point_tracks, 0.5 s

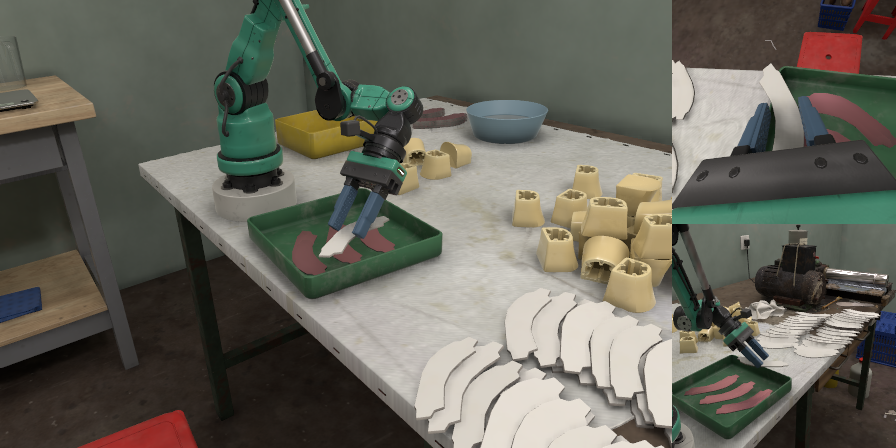R 17 0 718, -42 89 -17, -75 -24 62, 31. Camera 384, -6 -90 -43
0: (386.1, 142.8, 0.739)
1: (363.5, 227.8, 0.702)
2: (333.5, 218.4, 0.734)

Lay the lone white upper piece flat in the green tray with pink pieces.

0: (392.8, 148.1, 0.782)
1: (364.1, 226.9, 0.752)
2: (340.6, 217.4, 0.784)
